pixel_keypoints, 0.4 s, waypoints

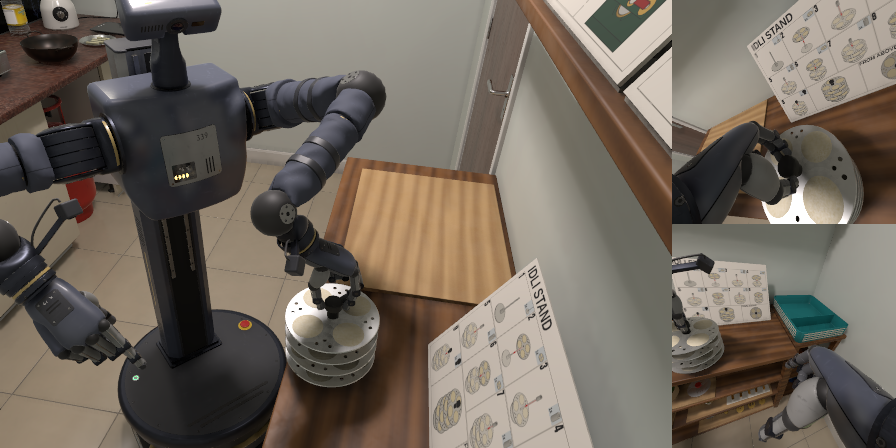R -316 173 752, 29 56 78, 67 46 -58, 64, tips 17 -7 125, 15 99 126, 6 44 74, -10 40 66, -21 37 55. L -3 141 922, -6 81 58, -98 8 -20, 28, tips 15 -24 124, 23 -67 126, 6 -66 125, -9 -40 66, -21 -39 59. Base. Camera 1617, 5 -81 -58

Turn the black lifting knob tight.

R231620500276649498299697502t500500500i500501500m500500500r500500500l500500500 L500541504489615512505621496t504457482i497521493m499518492r500500495l500500497 B500500500
